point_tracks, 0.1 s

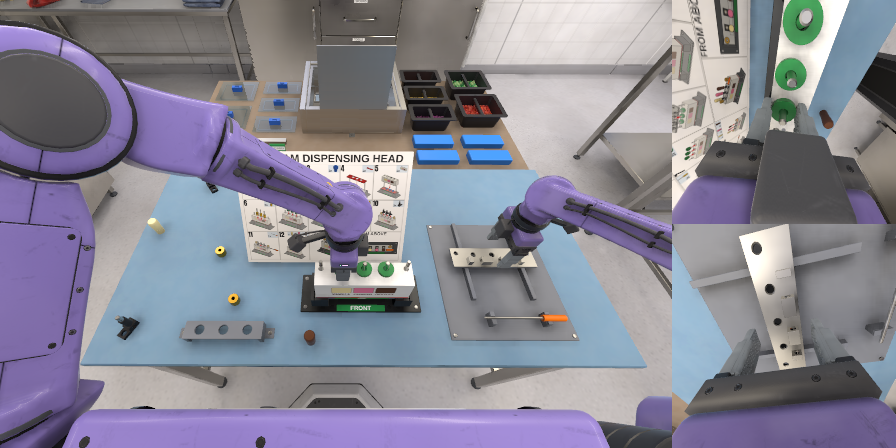R 419 66 722, 0 58 82, -1 82 -58, 72. L 15 95 620, 0 57 82, 0 82 -57, 34. Base. Head 0 55. Camera 694, 0 -58 -82
0: (524.2, 221.7, 0.624)
1: (492.7, 233.7, 0.748)
2: (504.5, 264.9, 0.695)
10: (342.9, 237.7, 0.521)
11: (341.8, 277.7, 0.604)
12: (341.5, 255.2, 0.635)
base: (0.000, 0.000, 0.000)
head: (0.001, 0.958)

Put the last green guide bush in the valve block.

0: (523.8, 221.3, 0.625)
1: (492.5, 233.5, 0.750)
2: (504.2, 264.6, 0.697)
10: (342.4, 241.5, 0.534)
11: (341.3, 278.3, 0.619)
12: (341.1, 260.3, 0.645)
head: (0.001, 0.955)
